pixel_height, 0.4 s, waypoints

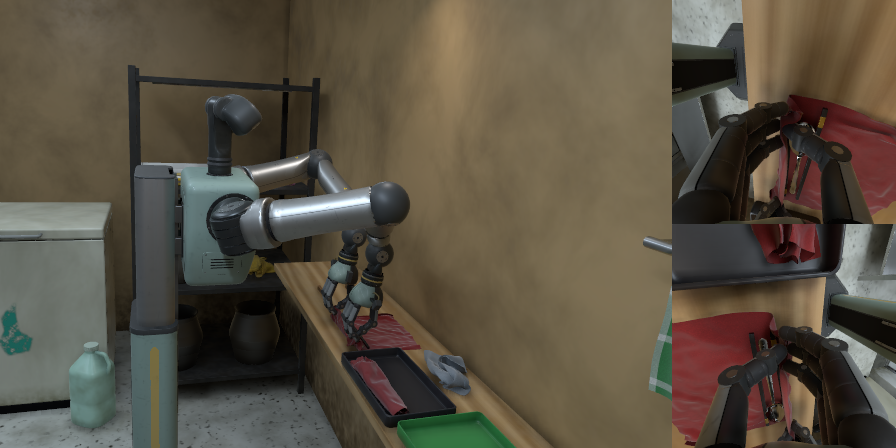R 95 646 1459, -20 98 -6, -93 -21 -30, 0, tips 0 -6 143, 23 3 145, 0 11 147, -23 4 145. L 36 647 1638, -19 98 -7, 93 20 30, 0, tips 0 7 143, 23 -4 145, 0 -10 147, -23 -5 145. Base. Camera 691, 1 23 97, 100 -6 0

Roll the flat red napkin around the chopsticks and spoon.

R361332044496500512500t500504498i500501500m500493498r500500500 L339307044497500513501t500496498i500499500m500506498r500499500 B500500500
